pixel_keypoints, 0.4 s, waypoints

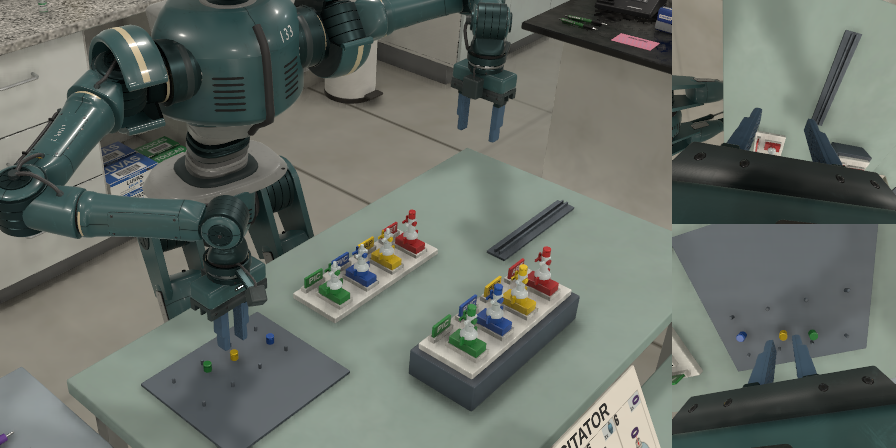R -159 172 1364, -1 83 55, -68 40 -62, 24. L 266 -178 1663, -2 84 54, 73 38 -57, 60. Base. Camera 946, 1 -84 -55

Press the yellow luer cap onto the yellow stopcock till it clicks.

R393578504408662503386681503 L647267499658367500623347500 B499500500
